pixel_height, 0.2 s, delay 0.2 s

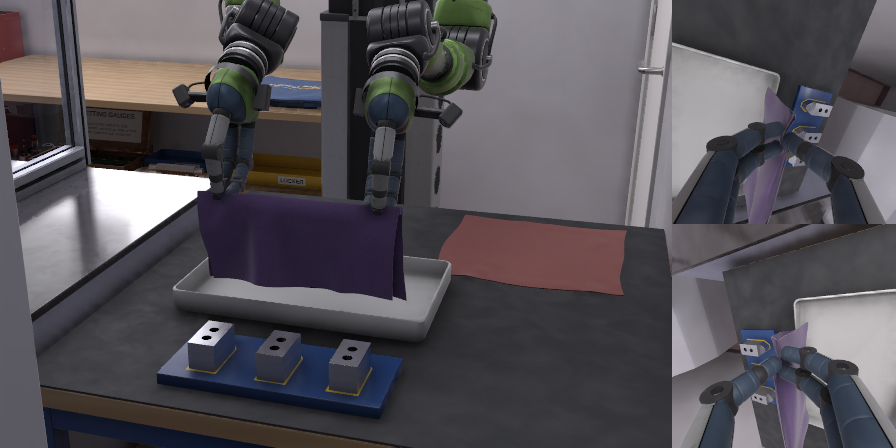R -140 331 1043, -12 92 -38, 26 40 88, 0, tips 0 -11 144, 12 5 144, -12 1 146. L 51 331 987, -11 92 -38, -9 -39 -92, 0, tips 0 7 143, 12 -9 145, -12 -8 145. Base. Camera 493, 0 34 94, 100 0 0

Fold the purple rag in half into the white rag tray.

R222198147500500500500t500506497i500498499m500494497 L378214147500501500500t500496498i500504499m500504498 B500500500
